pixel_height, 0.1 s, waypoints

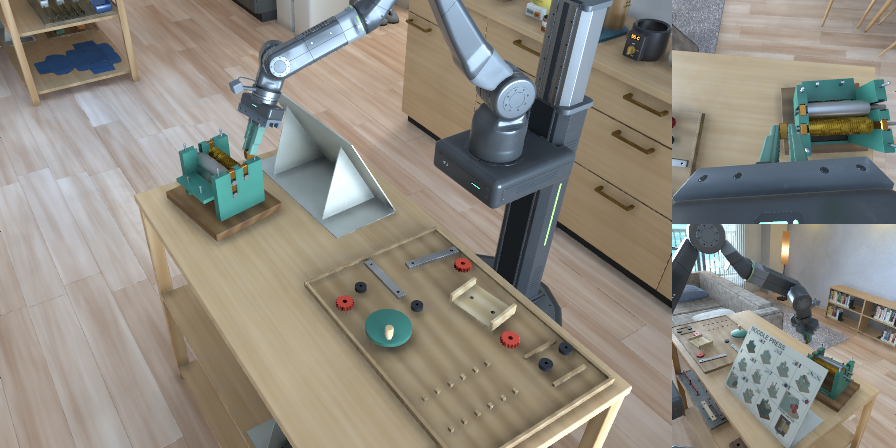R -207 852 1352, -31 91 -29, -68 0 73, 11. Base. Camera 1073, 0 63 78, 100 0 0

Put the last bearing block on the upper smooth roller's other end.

R217135211501496499489 B500501500
